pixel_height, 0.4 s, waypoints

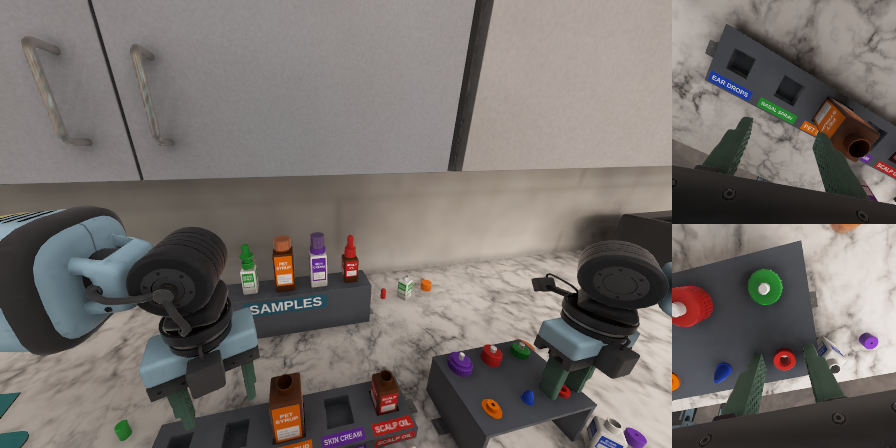R 363 366 249, 0 100 0, 98 0 21, 40. L -156 330 203, 0 100 1, 88 0 47, 64. Base. Camera 472, 0 34 94, 100 0 0

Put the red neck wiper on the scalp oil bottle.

R561384106500500500460 L220400142
